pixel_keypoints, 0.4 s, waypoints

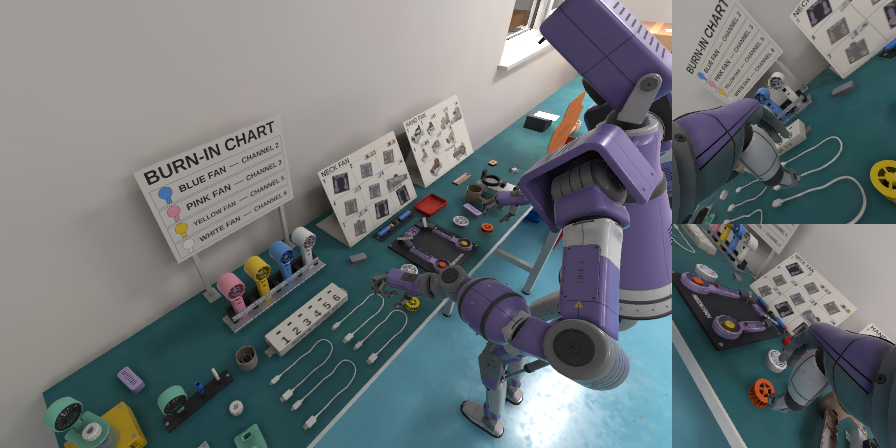R 577 -27 1261, -20 61 76, -92 -38 6, 50, tips 15 14 124, 24 80 125, 6 80 125, -10 40 66. L 145 204 973, -34 68 65, 77 60 -22, 51, tips 15 -13 124, 24 -80 125, 6 -80 126, -10 -40 66. Base. Camera 899, -5 -76 -65

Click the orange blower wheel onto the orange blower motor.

R659461537662502519639495531t500500500i500500500r500500500 L570569500561619499539593501t500500500i500500500m500500500r500500500 B500500500
